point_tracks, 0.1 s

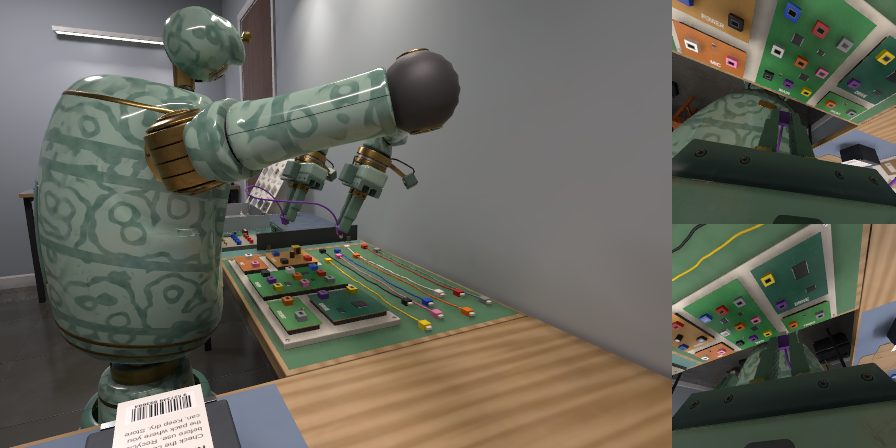R 14 2 761, -41 91 7, 24 19 -95, 15. L -107 -20 869, -35 93 -7, 60 17 -78, 15. Base. Camera 1121, 1 -98 -20
0: (368.0, 168.0, 0.752)
1: (340.1, 222.3, 0.778)
2: (344.6, 225.7, 0.744)
10: (306.6, 164.8, 0.877)
11: (291.4, 215.2, 0.855)
12: (283.6, 212.9, 0.882)
base: (0.000, 0.000, 0.000)

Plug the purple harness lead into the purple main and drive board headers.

0: (362.4, 197.0, 0.770)
1: (328.9, 247.2, 0.774)
2: (332.6, 249.6, 0.756)
10: (304.6, 191.1, 0.867)
11: (278.6, 238.4, 0.846)
12: (275.4, 236.5, 0.864)
